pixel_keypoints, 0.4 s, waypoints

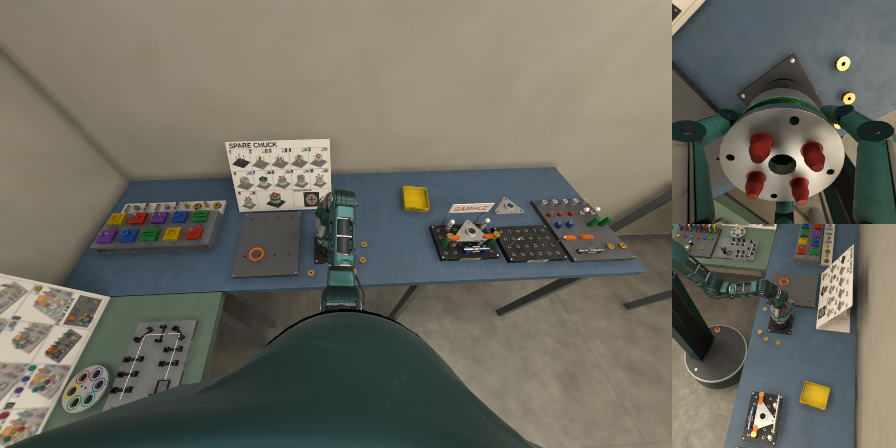R -18 25 851, 0 58 81, 49 71 -51, 96, tips 0 -58 153, 48 27 152, -48 28 152. Base. Head 8 54. Camera 836, 0 -58 -81

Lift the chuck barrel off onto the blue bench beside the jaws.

R493471472488488472501519480t500546488i445466472m557465471 B500500500 E500500
